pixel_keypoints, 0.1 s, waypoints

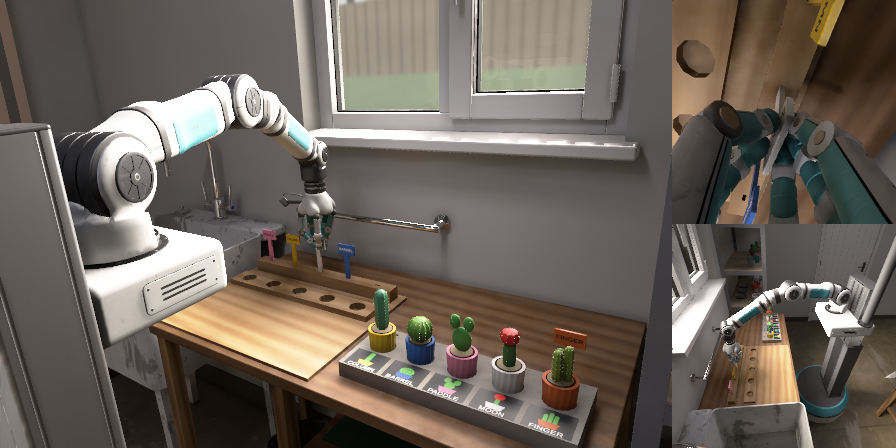R -46 52 1422, 7 95 31, 95 -16 27, 10, tips 0 -18 147, 11 -4 150, 6 8 152, -6 8 152, -17 -7 147. Base. Camera 1383, -7 -95 -31

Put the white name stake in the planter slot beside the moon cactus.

R479465500480527501486525499t500505497i490503495m494492493r507491493l505502497 B499500500
